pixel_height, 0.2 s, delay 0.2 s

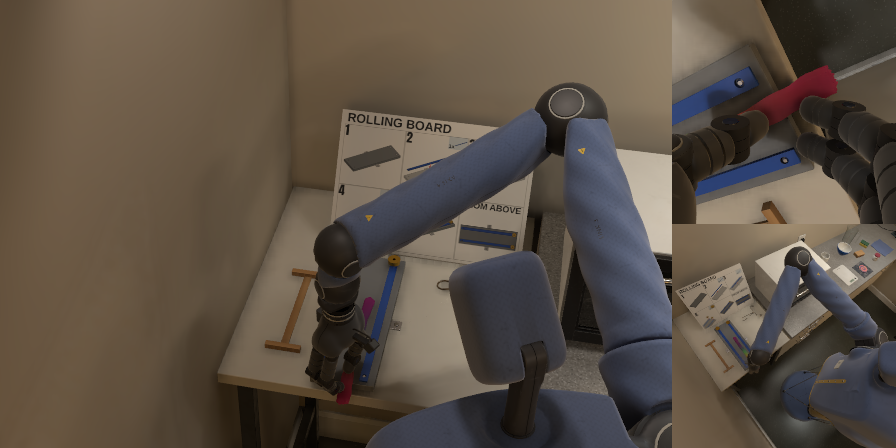R 8 1487 1380, 2 99 12, -67 10 -74, 22, tips 0 -23 176, 15 21 178, -15 21 178. Base. Camera 1527, 0 63 78, 100 0 0

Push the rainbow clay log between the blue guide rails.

R340370042487500503499t500501500i500500500m500501500 B500500500
